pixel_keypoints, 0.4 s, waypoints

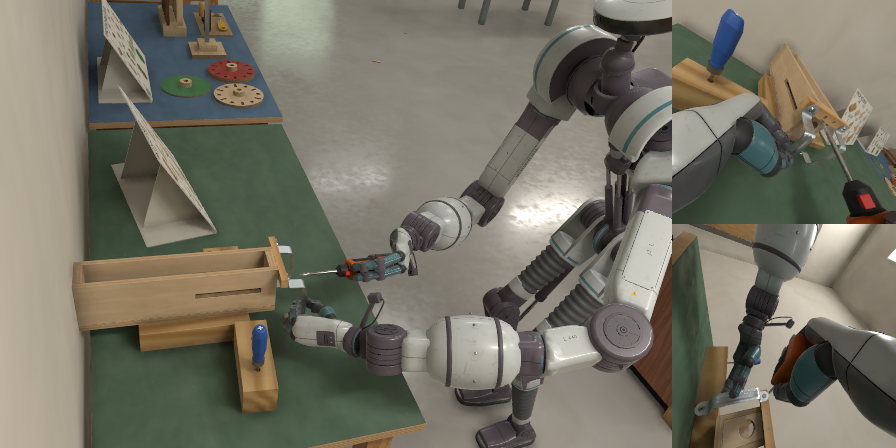R 46 105 1408, -93 24 -28, 31 11 -94, 36, tips 19 30 153, 30 86 155, 6 87 154. L -76 186 1407, -28 -30 91, 95 -19 24, 2, tips 21 -41 153, 29 -62 154, 5 -65 153. Base. Camera 1888, 13 -79 -60

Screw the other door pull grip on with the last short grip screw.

R566546500516564494523570505t500528492i499483495m500491498 L480655500471619500464621501t505477492i499514494m501507496 B500500500
